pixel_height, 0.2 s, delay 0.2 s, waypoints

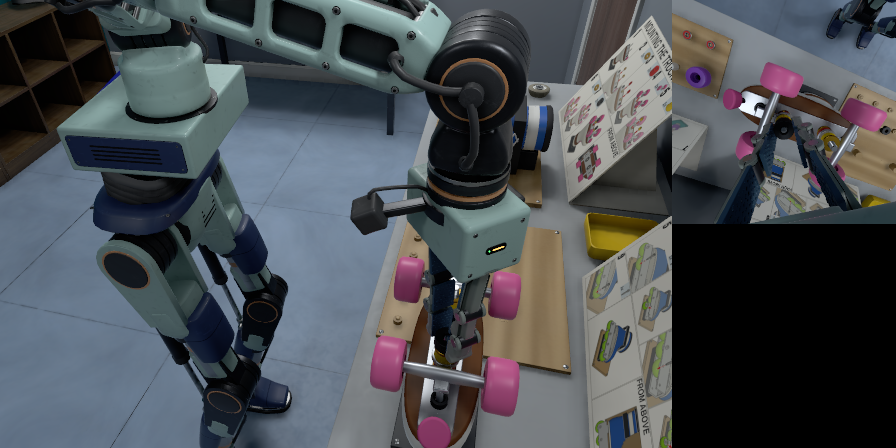R 99 432 353, 2 100 1, -37 0 93, 25. Base. Camera 684, -3 63 78, 100 4 0

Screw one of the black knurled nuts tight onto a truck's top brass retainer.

R447329253502602501475 B500500500
